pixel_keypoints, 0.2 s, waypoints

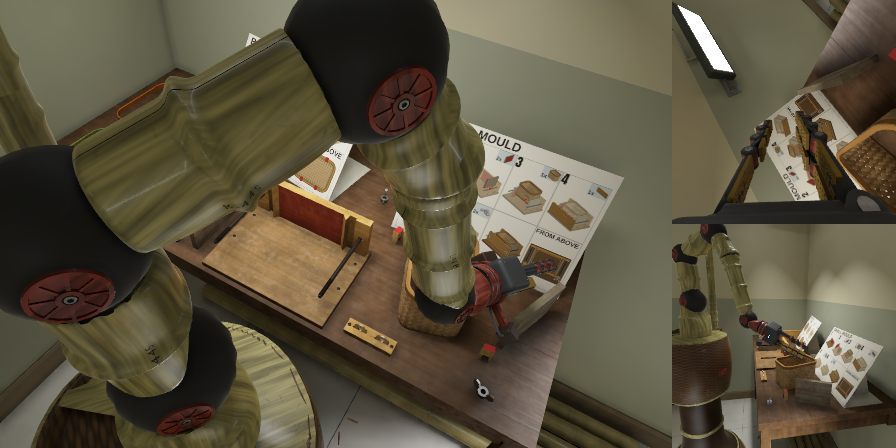R 355 85 829, 74 -4 67, -58 45 67, 38. Base. Camera 869, 6 -66 -75

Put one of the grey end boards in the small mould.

R665589508705561521685595506
